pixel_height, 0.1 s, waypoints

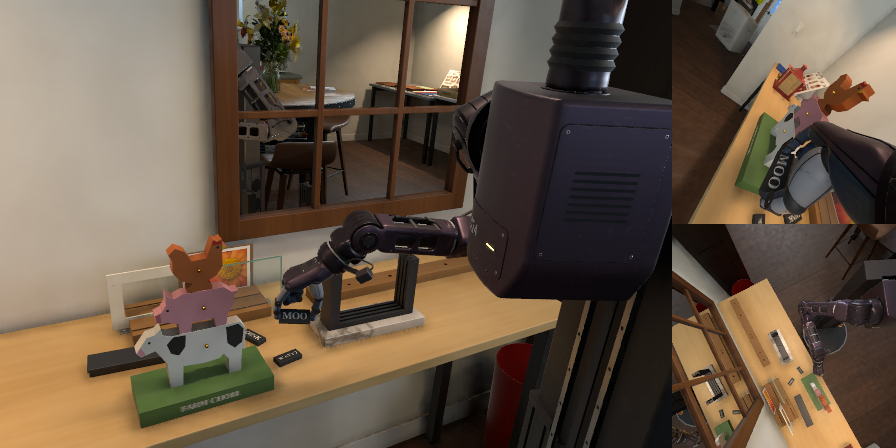R -47 509 817, -14 99 3, -97 -13 -21, 35, tips 12 7 104, 12 71 105, 5 38 53, -9 36 47, -18 35 43. Base. Camera 684, 2 37 93, 100 -6 0

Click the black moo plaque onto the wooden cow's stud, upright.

R277321165517495504485t502528495i503471494m500500500r500500500l501499501 B500500500
